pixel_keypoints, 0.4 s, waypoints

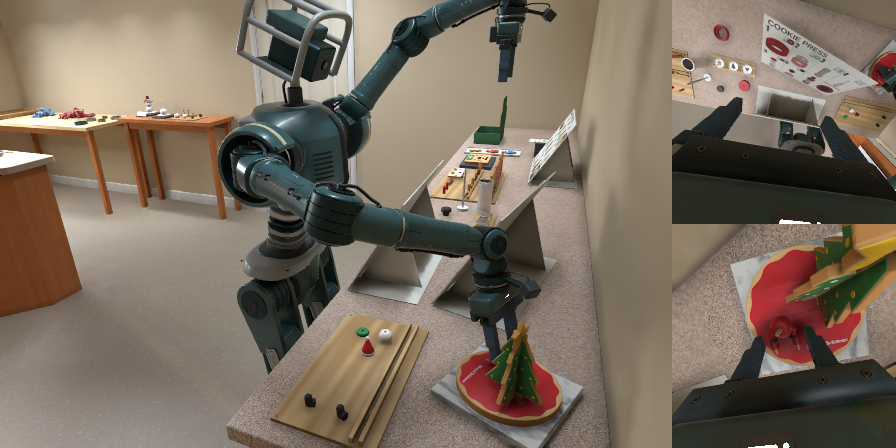R 322 235 874, 23 96 17, -73 28 -62, 56. L 425 -374 1144, 4 92 39, -42 36 -83, 110. Base. Camera 1522, -4 -92 -39

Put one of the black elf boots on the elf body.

R607589507633663500611690499 L673198500
